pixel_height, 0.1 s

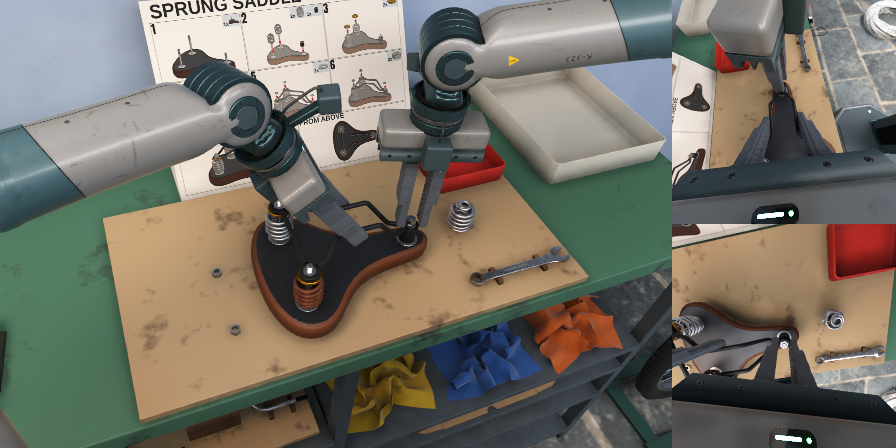R 151 580 567, 0 100 -1, 100 0 6, 20. L 57 555 530, 54 82 21, 38 -1 -93, 50. Base. Camera 676, 5 73 68, 100 -8 0

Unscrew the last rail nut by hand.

R411215096500567500500 L346219120500500500490 B500500500
